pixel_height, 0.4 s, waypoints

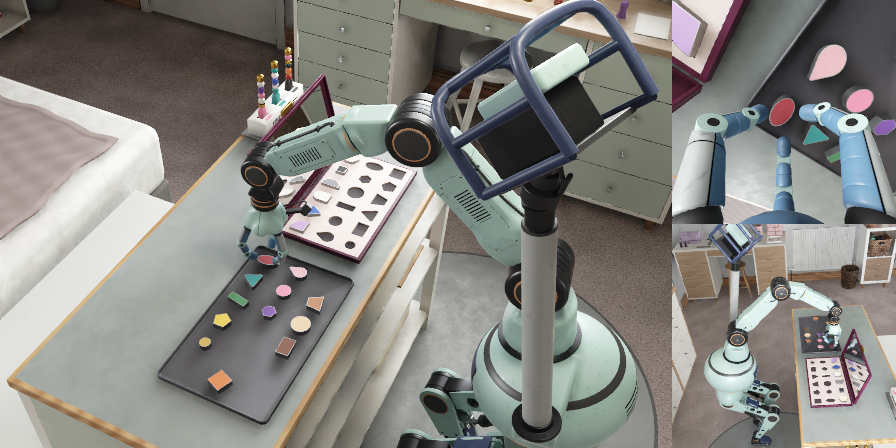R -126 1224 1192, -1 100 0, -28 0 -96, 42, tips 0 -29 146, 25 14 146, -26 15 146. Base. Camera 1272, 2 69 72, 100 -2 0

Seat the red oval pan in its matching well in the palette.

R266259023500502500500t500500500i500500500m501499500 B500500500
